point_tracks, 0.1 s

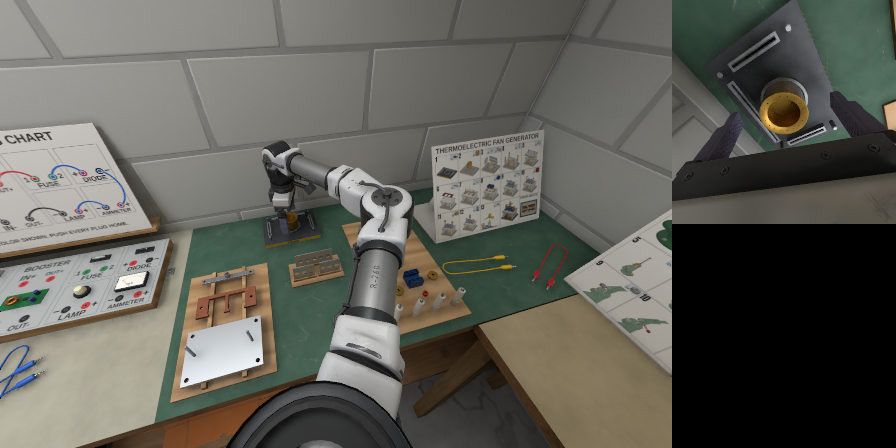R -154 -19 809, 0 72 69, -2 69 -72, 110. Base. Camera 591, 0 -72 -69
0: (282.7, 186.9, 0.726)
1: (291.0, 204.4, 0.856)
2: (284.8, 231.3, 0.762)
base: (0.000, 0.000, 0.000)

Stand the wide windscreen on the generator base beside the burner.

0: (282.0, 181.7, 0.712)
1: (290.5, 200.3, 0.842)
2: (284.2, 227.1, 0.748)
